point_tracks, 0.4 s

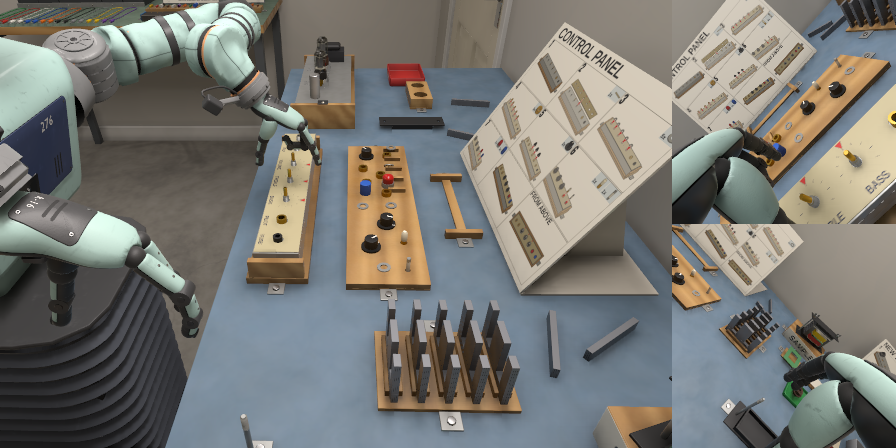R -159 69 353, 1 81 59, 100 0 -2, 81, tips 13 -10 103, 18 89 104, 3 90 105. L -79 -107 789, 1 81 59, -100 0 1, 60, tips 12 10 103, 13 -89 104, 5 -37 62. Base. Camera 457, -1 -81 -59
0: (70.4, 176.9, 0.282)
1: (58.9, 313.7, 0.354)
2: (190.7, 314.5, 0.352)
3: (0.013, -0.010, 0.103)
4: (0.018, 0.089, 0.104)
5: (0.003, 0.090, 0.105)
10: (282.8, 90.5, 0.718)
11: (264.5, 159.8, 0.789)
12: (311.8, 159.5, 0.788)
13: (0.012, 0.010, 0.103)
14: (0.013, -0.089, 0.104)
15: (0.005, -0.037, 0.062)
base: (0.000, 0.000, 0.000)

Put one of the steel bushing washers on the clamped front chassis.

0: (70.6, 176.9, 0.282)
1: (59.1, 313.7, 0.354)
2: (191.0, 314.4, 0.352)
10: (284.8, 88.4, 0.715)
11: (272.3, 157.9, 0.787)
12: (308.8, 158.0, 0.785)
13: (0.013, -0.003, 0.099)
14: (0.013, -0.072, 0.094)
